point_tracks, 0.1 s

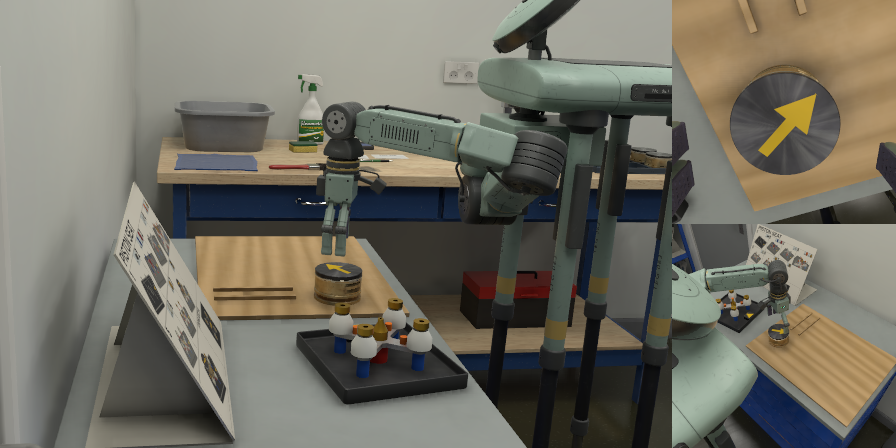R 5 42 1606, -5 97 25, 16 -24 96, 116. Base. Camera 1415, 5 -97 -25
0: (340.9, 184.5, 1.576)
1: (331.9, 253.9, 1.541)
2: (342.9, 235.4, 1.671)
base: (0.000, 0.000, 0.000)

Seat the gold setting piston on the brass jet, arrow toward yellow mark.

0: (341.4, 189.6, 1.578)
1: (332.4, 259.0, 1.544)
2: (343.3, 240.1, 1.674)
